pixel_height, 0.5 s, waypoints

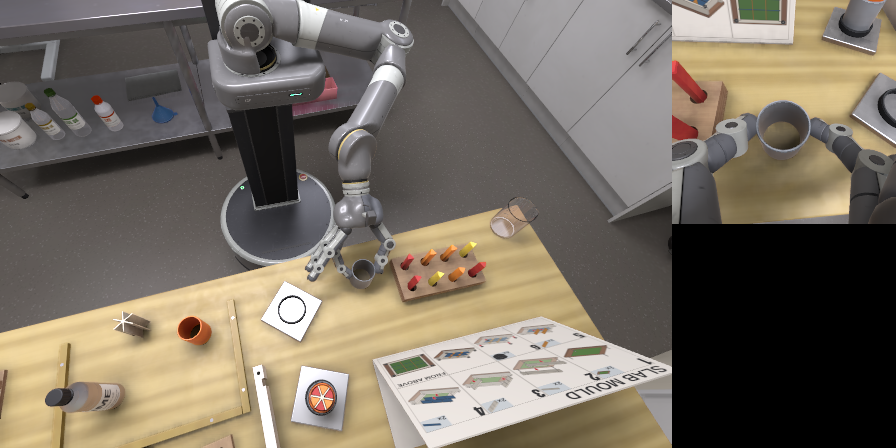R 111 706 261, 14 64 -75, -98 -1 -19, 50, tips 0 -38 176, 30 122 159, 0 35 178, -30 122 159. Camera 770, 6 88 47, 100 -7 0

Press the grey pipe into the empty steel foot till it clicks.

R328279088499501500485t500529490i500485510m500457482r500485510
